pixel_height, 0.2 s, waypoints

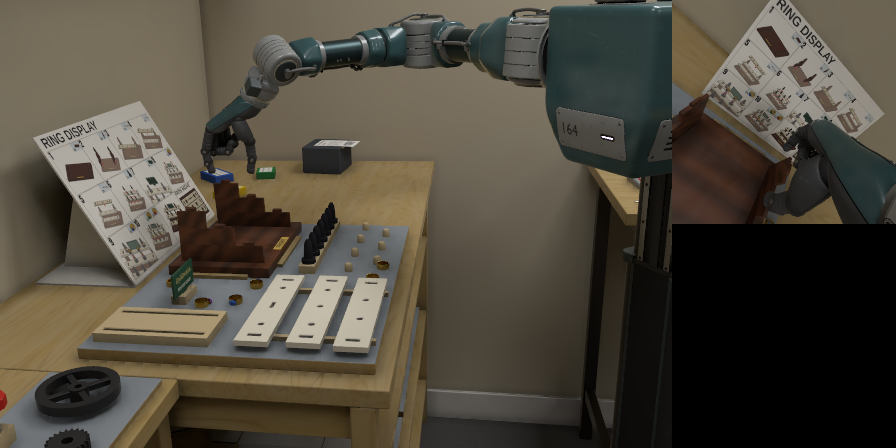R -212 309 1347, 2 100 7, -99 1 17, 41, tips 15 8 125, 15 85 126, 6 44 75, -10 40 66, -21 39 60. Base. Camera 478, -1 30 95, 100 4 0

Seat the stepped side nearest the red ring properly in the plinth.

R223166161501500500499t500500500i500500500m500499499r499500500l500500500 B500500500
